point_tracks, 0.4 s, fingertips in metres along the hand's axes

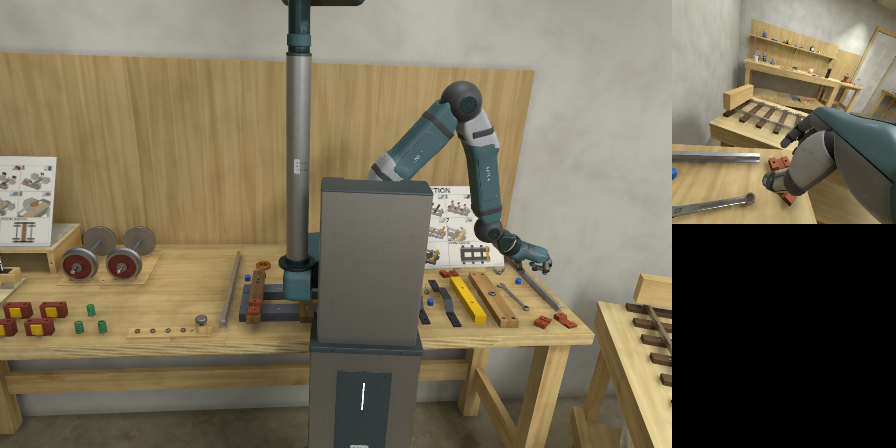R 580 137 1417, 28 65 70, 92 1 -38, 28, tips 15 17 124, 15 77 125, 6 44 74. Base. Camera 781, 4 -93 -37
0: (532.7, 244.4, 1.333)
1: (523.7, 269.4, 1.426)
2: (541.5, 270.1, 1.408)
3 thumb: (0.015, 0.017, 0.124)
4 index: (0.015, 0.077, 0.125)
5 middle: (0.006, 0.044, 0.074)
base: (0.000, 0.000, 0.000)

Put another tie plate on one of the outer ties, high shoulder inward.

0: (531.8, 273.8, 1.300)
1: (526.7, 292.0, 1.401)
2: (544.2, 296.2, 1.374)
4 index: (0.015, 0.076, 0.125)
